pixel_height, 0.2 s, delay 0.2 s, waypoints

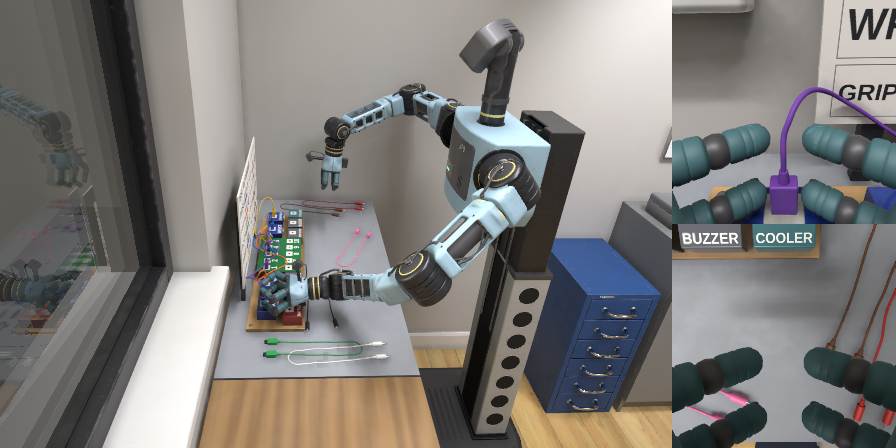R -2 720 1554, -11 99 -1, -6 0 100, 20, tips 19 -18 109, 19 18 109, -19 18 109, -19 -18 109. L -175 780 1029, -99 10 -6, -6 2 100, 15, tips 19 17 109, 19 -15 108, -19 -17 108, -19 18 108. Base. Camera 854, 2 48 88, 100 -4 0

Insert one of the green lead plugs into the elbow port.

R327189135500500500499t500501499i500500500m500500500r500500500 L292283107500500501511t500504501i500494501m500496501r500504501 B500500500
